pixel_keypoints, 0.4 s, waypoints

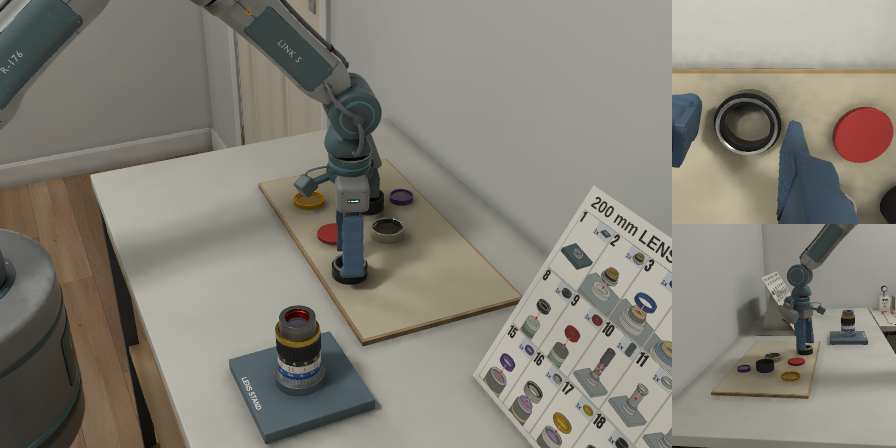R 18 35 1288, -1 82 57, -9 -57 81, 66. Base. Camera 757, 0 -85 -53

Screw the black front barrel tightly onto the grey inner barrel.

R512453509513571509508523508 B500500500
